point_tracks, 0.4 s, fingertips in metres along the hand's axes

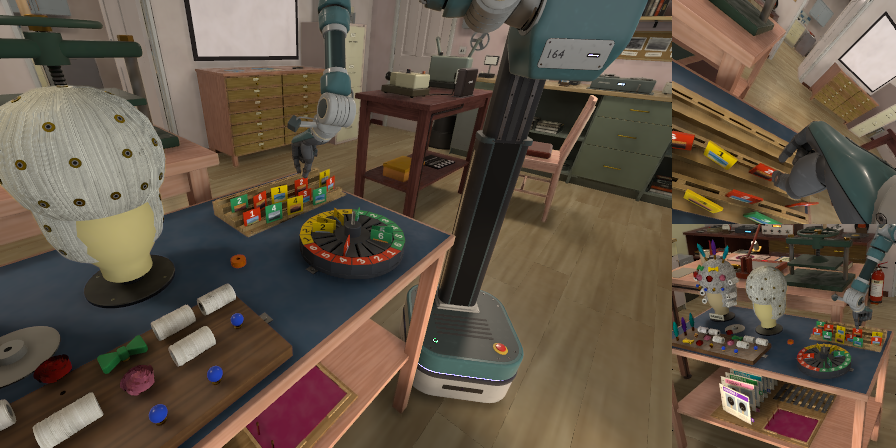R -96 -149 898, -11 82 56, -61 -50 62, 5, tips 15 32 125, 16 62 125, 6 44 74, -10 40 66, -21 39 60. Base. Camera 414, 4 -87 -50
0: (303.3, 128.0, 0.831)
1: (303.6, 171.9, 0.891)
2: (298.7, 168.3, 0.906)
3 thumb: (0.015, 0.032, 0.125)
4 index: (0.016, 0.062, 0.125)
5 middle: (0.006, 0.044, 0.074)
6 ring: (-0.010, 0.040, 0.066)
7 little: (-0.021, 0.039, 0.060)
base: (0.000, 0.000, 0.000)

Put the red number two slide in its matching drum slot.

0: (303.3, 135.8, 0.841)
1: (303.6, 178.7, 0.900)
2: (298.7, 175.0, 0.916)
3 thumb: (0.015, 0.034, 0.125)
4 index: (0.016, 0.061, 0.125)
5 middle: (0.006, 0.044, 0.073)
